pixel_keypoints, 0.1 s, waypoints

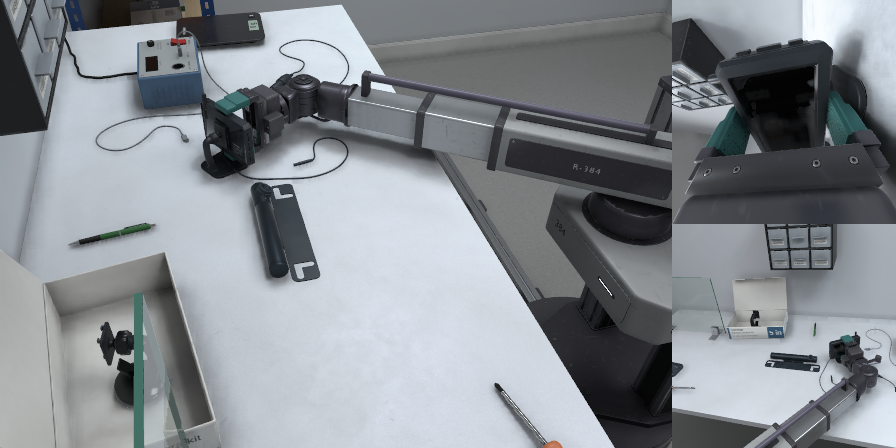R -197 -173 1172, -73 45 -51, 0 75 66, 90. Camera 709, 0 -75 -66

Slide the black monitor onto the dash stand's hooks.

R443325501390320500396395500
